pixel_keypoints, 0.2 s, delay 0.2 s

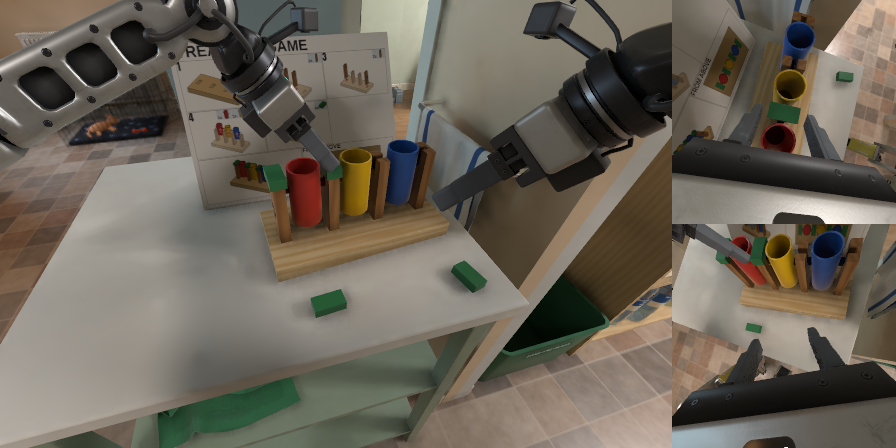R 141 -41 331, -47 37 80, 72 -37 59, 64. L -22 -106 430, 52 47 71, 37 62 -69, 59. Base. Camera 378, 0 -75 -67

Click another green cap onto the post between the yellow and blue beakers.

R619435546512524558571499534 L360252391446380446419349436 B500500500
